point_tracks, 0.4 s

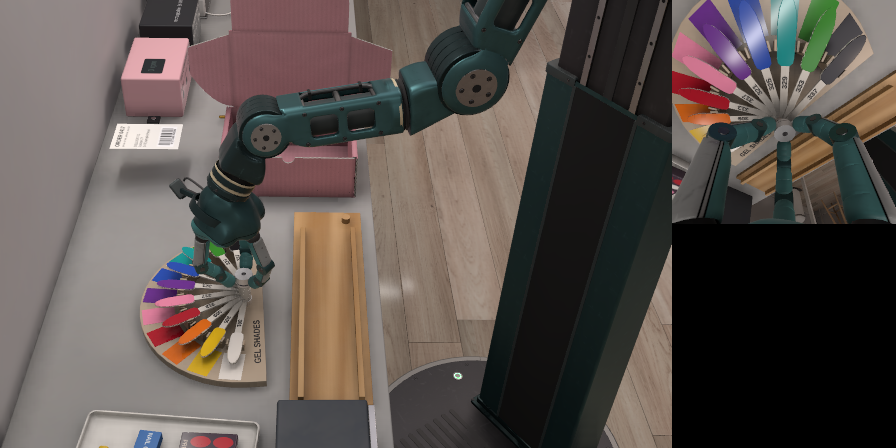R -133 70 1209, 10 73 67, 91 -33 23, 24, tips 0 -20 151, 18 10 152, -18 10 152. Base. Camera 897, 3 -77 -64
0: (225.9, 209.5, 1.128)
1: (226.7, 277.7, 1.204)
2: (256.0, 266.9, 1.214)
3: (0.000, -0.020, 0.151)
4: (0.018, 0.010, 0.152)
5: (-0.018, 0.010, 0.152)
base: (0.000, 0.000, 0.000)

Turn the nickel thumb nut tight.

0: (226.5, 209.8, 1.125)
1: (226.1, 279.2, 1.199)
2: (256.3, 264.0, 1.216)
3: (0.000, -0.022, 0.151)
4: (0.019, 0.011, 0.152)
5: (-0.019, 0.011, 0.152)
